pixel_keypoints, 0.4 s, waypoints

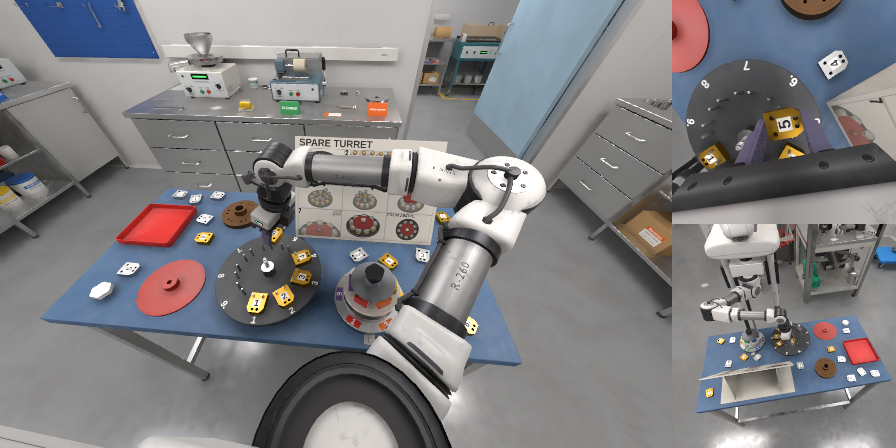R -163 25 593, -23 60 77, 40 -66 64, 46. Base. Head 8 46. Camera 551, 0 -69 -72

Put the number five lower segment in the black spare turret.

R452471517443526521455504509 B500500500
